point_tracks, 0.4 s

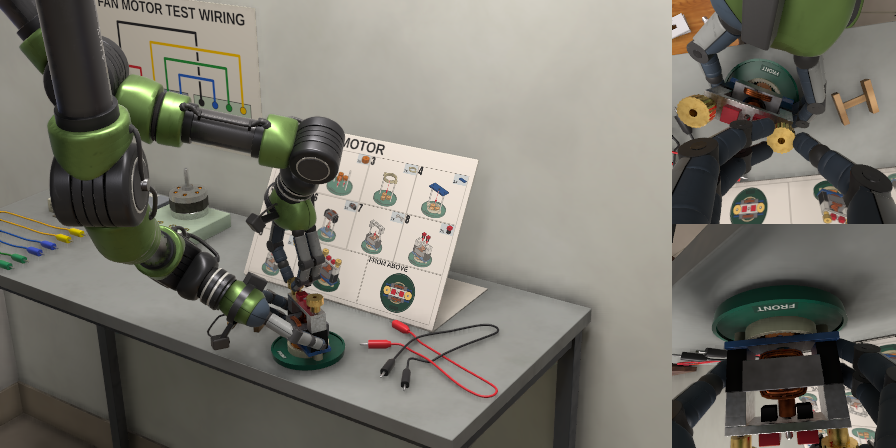R -52 163 1684, 75 38 54, -42 -35 84, 83, tips 0 -51 145, 12 49 147, -12 49 146. L -65 82 1691, 4 92 38, -65 -26 71, 16, tips 0 16 145, 12 -17 146, -12 -16 146. Base. Camera 855, -4 -92 -39
0: (240.5, 300.9, 1.620)
1: (315.4, 341.9, 1.641)
2: (289.0, 313.6, 1.728)
3: (0.000, -0.051, 0.145)
4: (0.012, 0.049, 0.147)
5: (-0.012, 0.049, 0.146)
10: (289.6, 204.0, 1.646)
11: (286.6, 272.0, 1.704)
12: (300.9, 278.8, 1.678)
13: (0.000, 0.016, 0.145)
14: (0.012, -0.017, 0.146)
15: (-0.012, -0.016, 0.146)
base: (0.000, 0.000, 0.000)

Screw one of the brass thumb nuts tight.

0: (240.5, 300.7, 1.620)
1: (313.5, 339.6, 1.647)
2: (290.9, 315.5, 1.721)
3: (0.000, -0.020, 0.142)
4: (0.012, 0.025, 0.145)
5: (-0.012, 0.024, 0.143)
10: (291.4, 204.4, 1.646)
11: (297.4, 272.8, 1.701)
12: (292.4, 278.4, 1.683)
13: (0.000, 0.006, 0.141)
14: (0.012, -0.010, 0.143)
15: (-0.012, -0.010, 0.144)
